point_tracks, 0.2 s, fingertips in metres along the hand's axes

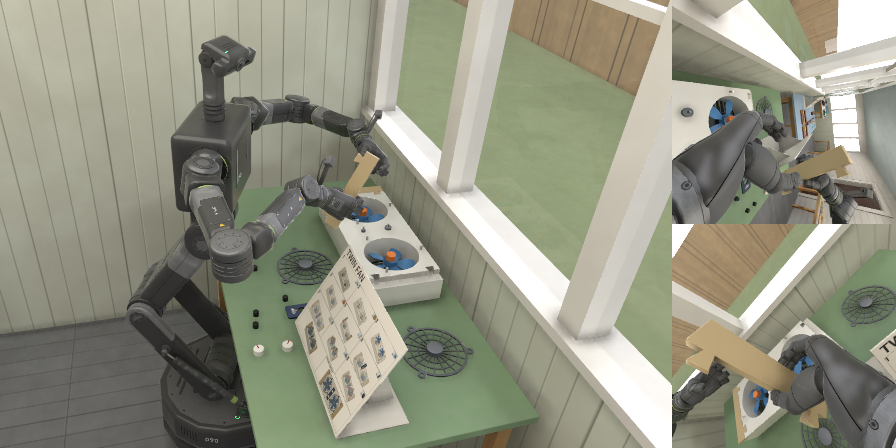R 37 -82 1724, 16 -20 97, 84 54 -3, 36, tips 14 21 124, 23 72 125, 6 72 125, -10 43 56, -22 42 51. L 112 -195 1869, -28 35 -89, -77 -64 -1, 58, tips 15 -10 124, 24 -84 125, 6 -83 125, -10 -41 66, -21 -39 59. Base. Camera 2006, 6 -84 -54
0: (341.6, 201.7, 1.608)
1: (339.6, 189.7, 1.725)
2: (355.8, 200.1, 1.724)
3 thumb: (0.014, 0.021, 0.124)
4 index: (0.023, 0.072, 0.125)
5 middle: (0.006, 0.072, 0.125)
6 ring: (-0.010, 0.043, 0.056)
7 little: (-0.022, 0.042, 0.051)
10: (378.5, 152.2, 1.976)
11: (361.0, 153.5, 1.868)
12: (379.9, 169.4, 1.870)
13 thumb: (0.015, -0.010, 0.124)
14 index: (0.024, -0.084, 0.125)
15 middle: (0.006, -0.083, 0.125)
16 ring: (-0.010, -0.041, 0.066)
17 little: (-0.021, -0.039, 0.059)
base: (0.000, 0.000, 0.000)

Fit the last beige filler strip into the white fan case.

0: (343.7, 194.6, 1.666)
1: (347.5, 180.0, 1.777)
2: (358.5, 188.5, 1.776)
3 thumb: (0.016, 0.050, 0.115)
4 index: (0.022, 0.057, 0.121)
5 middle: (0.005, 0.057, 0.119)
6 ring: (-0.011, 0.042, 0.056)
10: (378.6, 152.2, 1.977)
11: (361.1, 153.5, 1.869)
12: (380.0, 169.4, 1.870)
13 thumb: (0.015, -0.011, 0.124)
16 ring: (-0.010, -0.041, 0.065)
17 little: (-0.022, -0.039, 0.059)
